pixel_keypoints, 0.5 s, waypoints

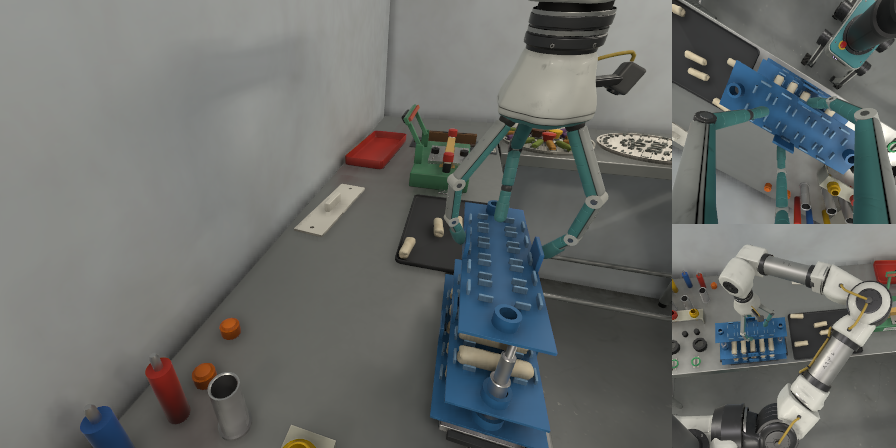R 202 9 416, 5 79 61, -32 59 -74, 75, tips 0 -33 198, 45 20 199, -45 20 199. Base. Camera 414, -2 -86 -52

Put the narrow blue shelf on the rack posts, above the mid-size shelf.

R705382497672491484676551510t500500501i485497499m515498499 B500500500
